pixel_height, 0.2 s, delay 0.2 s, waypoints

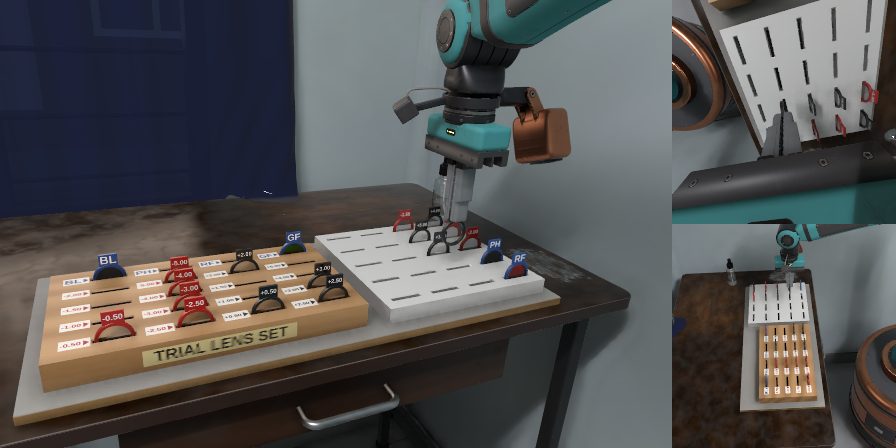R 170 221 655, 0 100 0, -41 0 91, 2. Camera 338, 2 35 94, 100 -4 0

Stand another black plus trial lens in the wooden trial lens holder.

R383203138501499500498
